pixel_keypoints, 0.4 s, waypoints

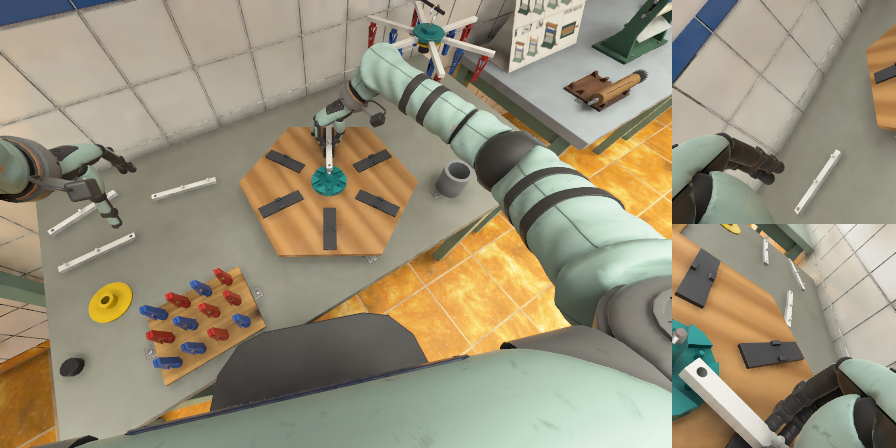R -18 -197 653, -2 48 88, -100 -1 -2, 10, tips 12 27 104, 18 49 105, 3 50 105. L -323 -47 403, -2 48 88, 19 86 -47, 81, tips 13 10 103, 18 -89 104, 3 -90 105. Base. Camera 588, 2 -48 -88

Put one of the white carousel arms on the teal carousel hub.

R491321520496383516488383517t501510497i499493497m500498499 L212359500280495500292414500 B500500500
